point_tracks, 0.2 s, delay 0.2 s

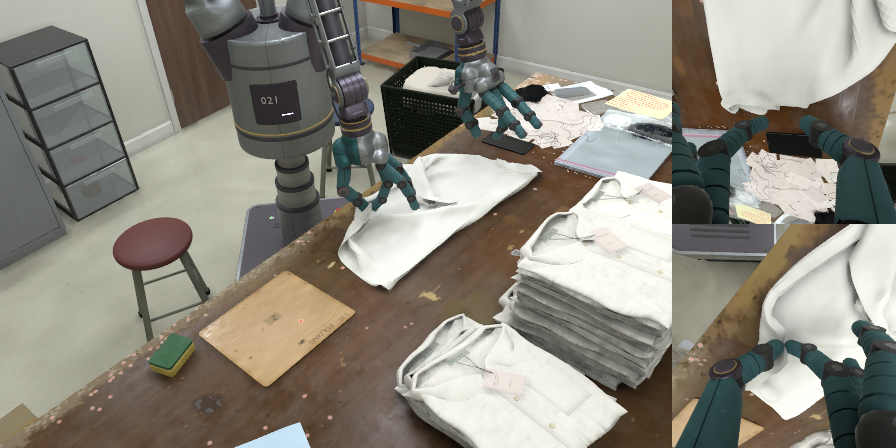R 94 -60 1779, 17 80 58, 98 -16 -7, 0, tips 0 -15 232, 37 124 232, 0 13 236, -37 124 232. L 473 -293 1967, 27 87 41, -60 -18 78, 53, tips 0 42 232, 37 -164 207, 0 -39 235, -37 -164 207. Camera 1851, -10 -80 -60
0: (362.1, 165.7, 1.710)
1: (364.7, 202.3, 1.780)
2: (371.7, 201.2, 1.778)
3: (0.000, -0.015, 0.232)
4: (0.037, 0.124, 0.232)
5: (0.000, 0.013, 0.236)
6: (-0.037, 0.124, 0.232)
10: (478.9, 93.1, 1.918)
11: (476.4, 128.9, 1.996)
12: (494.8, 130.5, 1.939)
13: (0.000, 0.042, 0.232)
14: (0.037, -0.164, 0.207)
15: (0.000, -0.039, 0.235)
16: (-0.037, -0.164, 0.207)

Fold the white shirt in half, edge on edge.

0: (363.7, 149.6, 1.660)
1: (369.1, 187.3, 1.730)
2: (376.1, 185.8, 1.728)
3: (0.000, 0.008, 0.221)
5: (0.000, -0.024, 0.217)
10: (478.9, 93.1, 1.918)
11: (476.5, 129.0, 1.996)
12: (494.8, 130.5, 1.939)
13: (0.000, 0.043, 0.232)
14: (0.037, -0.163, 0.206)
16: (-0.037, -0.165, 0.206)
